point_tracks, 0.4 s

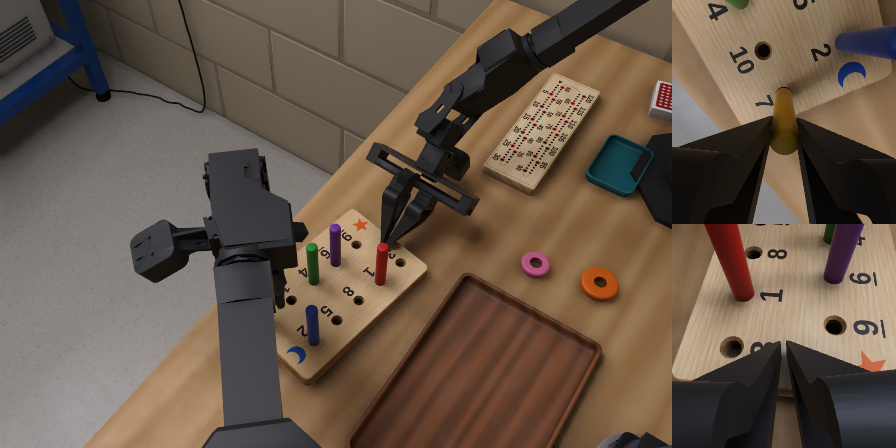R 69 19 901, -45 86 23, -80 -50 34, 3. L -87 76 785, 1 60 80, 31 76 -57, 13. Camera 771, -1 -59 -81
0: (432.1, 156.3, 0.874)
1: (395.1, 242.3, 0.897)
2: (380.6, 233.4, 0.905)
10: (246.1, 227.1, 0.689)
11: (261.9, 301.6, 0.776)
12: (254.8, 278.1, 0.794)

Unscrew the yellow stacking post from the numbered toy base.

0: (432.1, 156.3, 0.874)
1: (395.1, 242.4, 0.897)
2: (380.5, 233.3, 0.905)
10: (246.9, 228.5, 0.687)
11: (267.7, 295.5, 0.780)
12: (251.4, 286.5, 0.787)
